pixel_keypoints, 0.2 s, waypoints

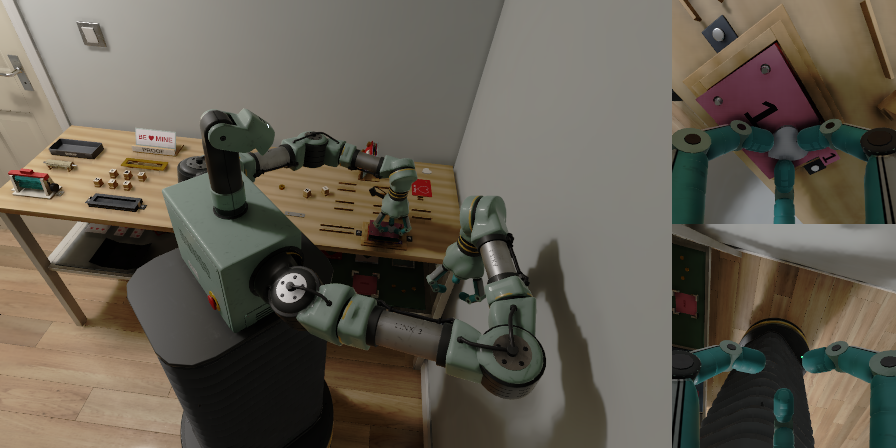R 273 154 959, -5 72 70, -39 63 -67, 36, tips 0 -26 133, 23 13 133, -23 13 133. L 183 19 1373, -5 72 69, 15 -68 72, 24, tips 0 21 133, 16 -9 133, -17 -10 133. Base. Camera 990, 5 -72 -69

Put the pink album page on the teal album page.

R629546500617582502613612498t500500500i500500500m500500500 L559468501554503497553512505t500488492i486512488m516509488 B500500500
